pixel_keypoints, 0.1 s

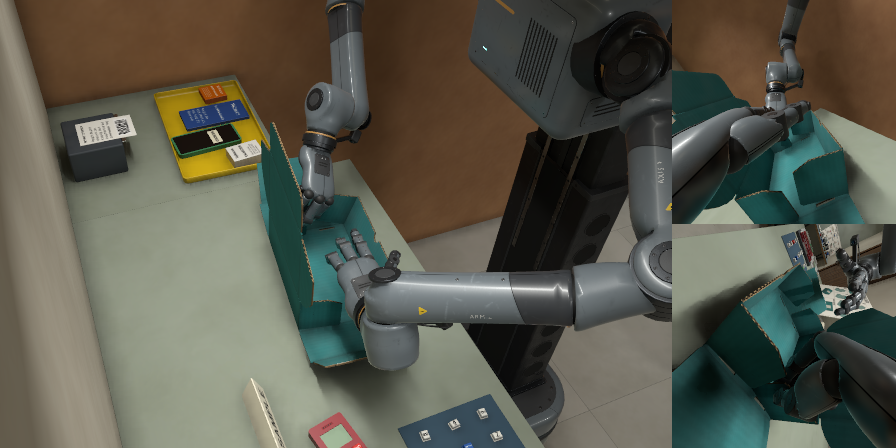R -69 -12 1328, -50 71 49, 29 68 -68, 0, tips 16 39 122, 24 53 125, 6 51 122, -14 43 56. L 44 108 1145, -7 28 96, 31 92 -25, 40, tips 81 -80 86, 33 -137 103, 6 -134 117, -18 -110 119. Base. Camera 979, 5 -71 -70

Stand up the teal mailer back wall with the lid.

R492426505460489506463499507t507537479i498477488m500484491r500500500 L532573500529618501519575499t481480489i501495494m500482485r497470483 B500500500
